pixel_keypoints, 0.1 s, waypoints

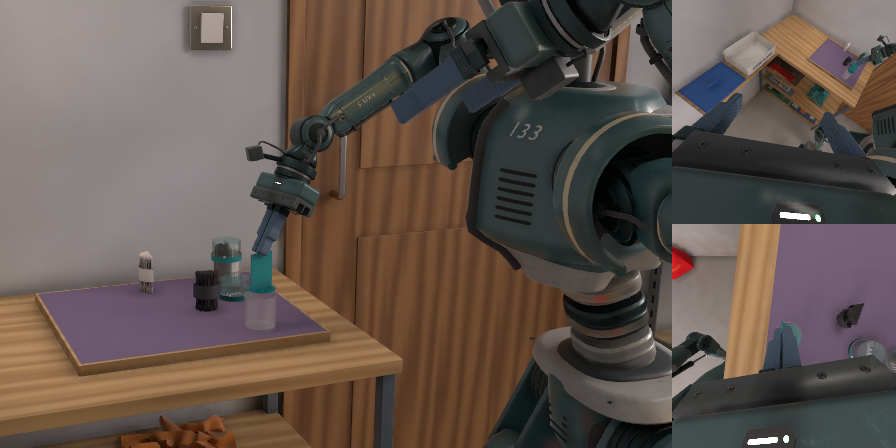R -123 38 1710, -39 91 -14, -69 -19 70, 1. L 95 -107 903, -67 45 59, 59 -16 79, 110. Base. Camera 608, 3 -97 -24

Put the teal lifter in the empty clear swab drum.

R452445500428545501422542499 L715203500 B500500500
